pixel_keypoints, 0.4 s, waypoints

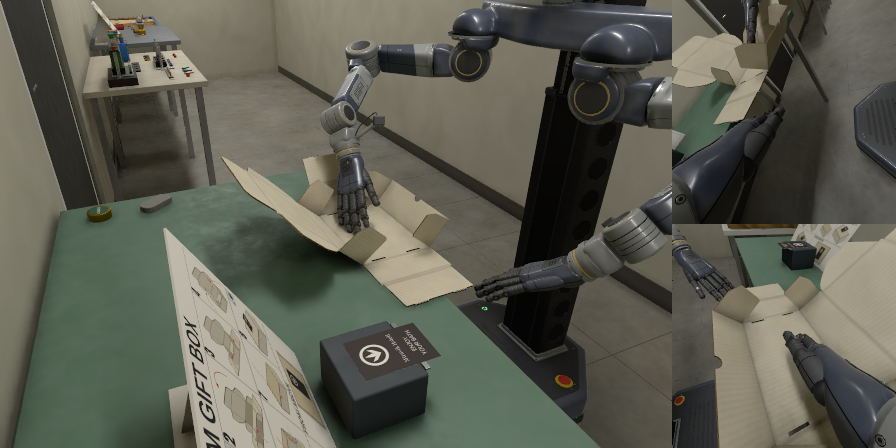R 97 -38 1171, 53 73 42, -27 62 -73, 29, tips 56 104 75, 27 143 97, 4 153 102, -18 145 97, -40 124 84. L 378 165 921, 0 87 49, 86 25 -44, 30, tips 56 -104 74, 27 -144 97, 5 -154 101, -18 -145 97, -40 -123 85. Base. Camera 1328, -2 -88 -48

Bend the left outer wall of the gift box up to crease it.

R512425506542467510536490508t500500500i500500500m500500500r487478516l500500500 L694551500694635501667623499t500500500m500500500r500500500l500500500 B500500500
